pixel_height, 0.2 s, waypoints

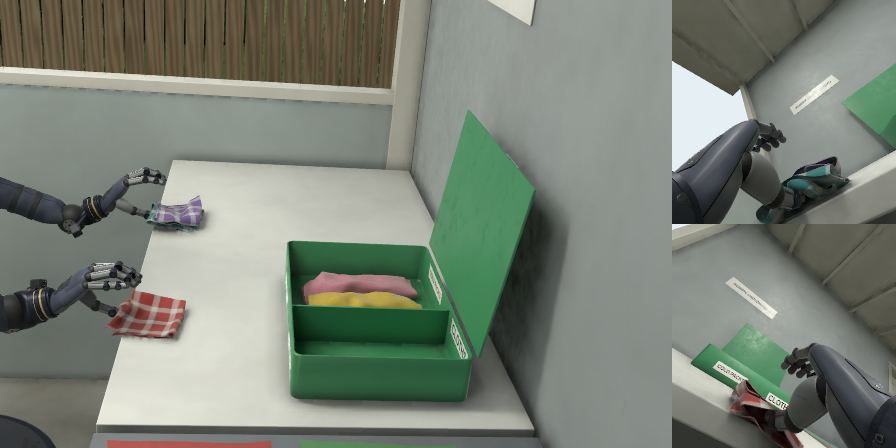R -338 776 1399, 95 31 9, 31 -95 3, 64, tips 15 7 124, 21 86 126, 4 86 125, -13 87 121, -27 89 109. L -379 770 1883, 98 17 9, -17 99 -1, 75, tips 15 -2 124, 21 -92 125, 4 -92 125, -13 -93 121, -28 -93 107. Base. Camera 832, 3 39 92, 100 -8 0

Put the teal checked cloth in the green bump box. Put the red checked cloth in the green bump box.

R127296051500500500485t500510500i500492500m500492500r500491500l500497500 L159199057498500517486t500492500i500508500m500509500r500510500l500514502 B500500500
